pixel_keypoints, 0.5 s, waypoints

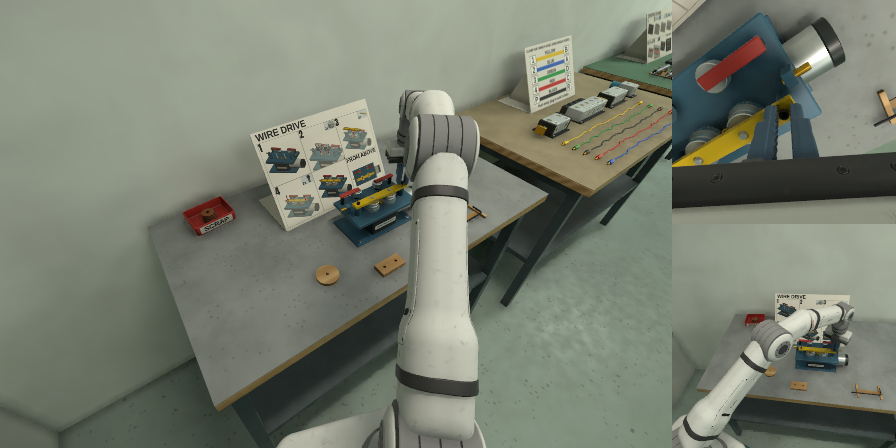R 197 -132 949, 0 72 69, 99 -9 8, 11. Base. Camera 696, 0 -73 -69

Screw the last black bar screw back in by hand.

R571378500564438487566427513
